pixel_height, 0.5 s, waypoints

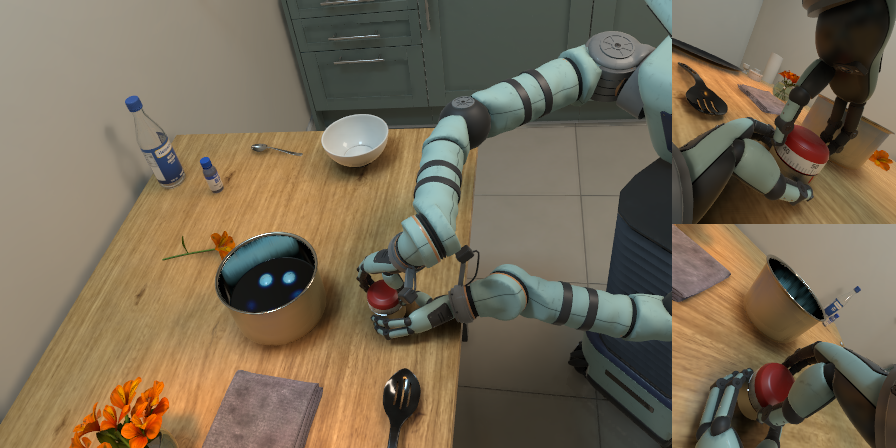R -77 819 640, -1 100 0, -82 0 57, 56, tips 13 6 105, 17 74 105, 3 74 105. L -76 856 637, -76 29 58, 60 0 80, 56, tips 14 -4 105, 18 -72 105, 4 -73 105. Camera 874, -14 70 70, 98 19 0

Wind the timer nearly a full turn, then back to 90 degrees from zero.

R384291055501389499485t502514499i501489500m501495500 L388305018500500500485t500479499i500514499m500509499
